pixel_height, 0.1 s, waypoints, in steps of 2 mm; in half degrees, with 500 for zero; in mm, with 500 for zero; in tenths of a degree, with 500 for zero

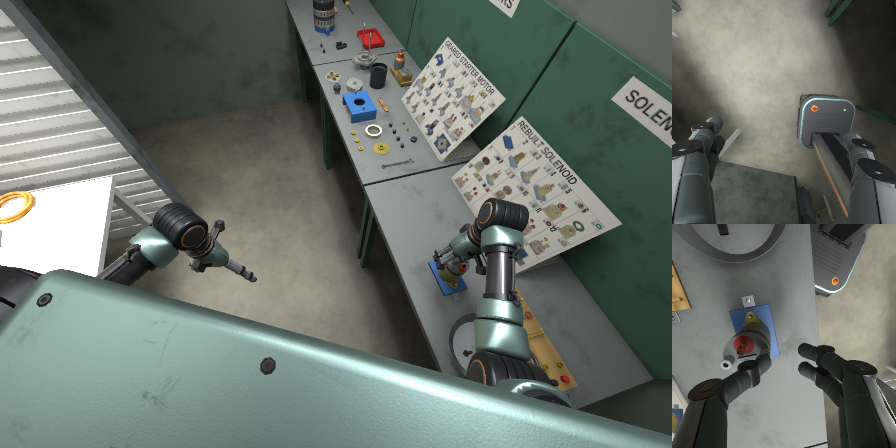R 317 719 298, -11 99 -1, -98 -11 -16, 29, tips 0 -22 144, 12 23 146, -12 23 147. L -287 681 256, 0 100 0, 97 0 -25, 126, tips 0 75 145, 12 -74 147, -12 -74 147. Base. Camera 1661, 0 86 50, 100 0 0

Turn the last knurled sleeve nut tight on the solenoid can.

R447258468500557502503t500497502i500500500m500500500 L224270490500500500500 B500500500
